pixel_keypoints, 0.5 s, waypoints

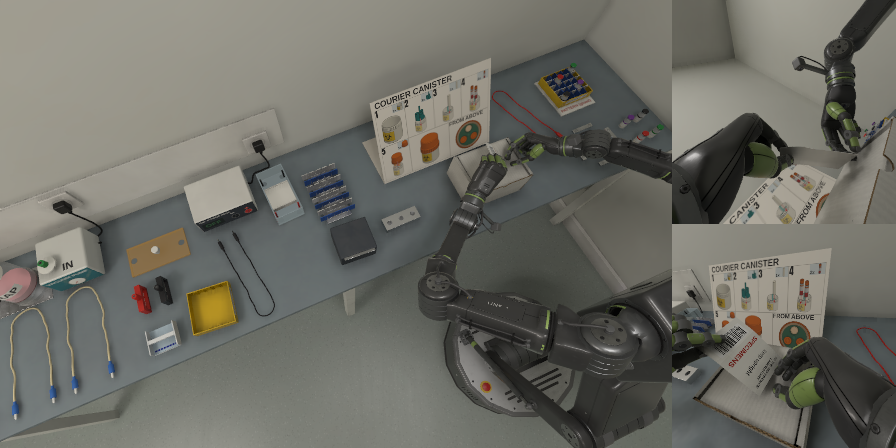R 561 -206 1193, -60 54 58, -40 -84 36, 11, tips 15 34 124, 24 60 125, 6 60 127, -10 40 66, -21 39 59. L 471 -197 1118, 26 -73 63, -41 51 75, 0, tips 15 -43 124, 17 -53 125, 7 -45 63, -11 -43 56, -22 -41 51. Base. Camera 1183, -4 -38 -93

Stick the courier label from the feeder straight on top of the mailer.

R713356479680401480674390480t500500500i500500500m501499499r500500500l500500500 L665438502659403506666393500t502490497i501511496m500501500r500501500l500500500 B500500500
